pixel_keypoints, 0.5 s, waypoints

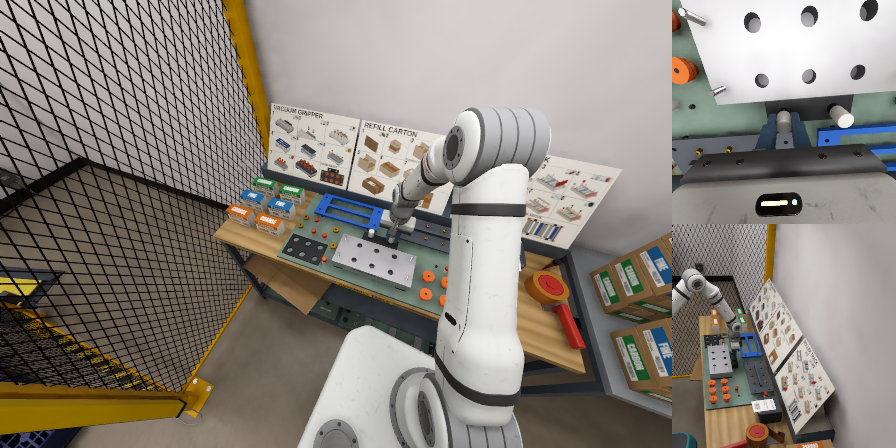R 212 54 846, 0 62 78, -93 -28 23, 19. Base. Camera 1573, 0 -62 -79

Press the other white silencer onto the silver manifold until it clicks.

R561491507557523508552521503 B500500500
